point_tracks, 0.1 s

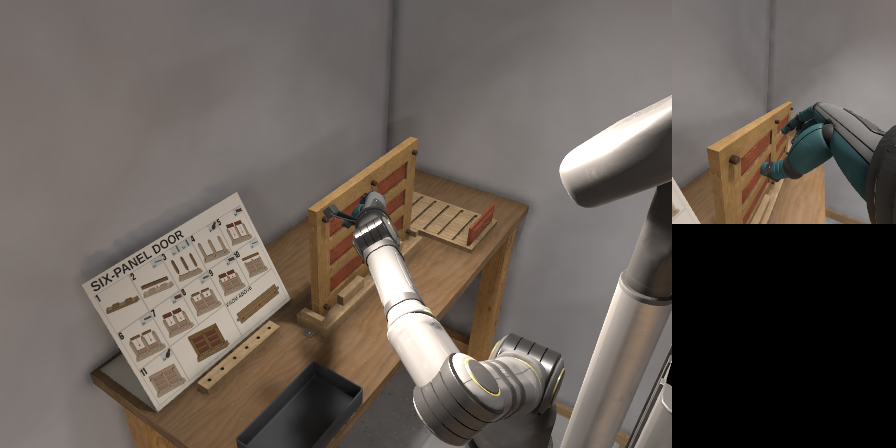R 38 -24 1155, -43 18 89, 58 -70 42, 33, tips 13 8 104, 13 70 105, 5 37 63. Base. Camera 979, 0 -83 -56
0: (384.3, 198.0, 1.048)
1: (346.2, 220.3, 1.143)
2: (361.3, 201.7, 1.166)
3: (0.013, 0.008, 0.104)
4: (0.013, 0.070, 0.105)
5: (0.005, 0.037, 0.063)
base: (0.000, 0.000, 0.000)

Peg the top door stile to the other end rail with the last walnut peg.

done
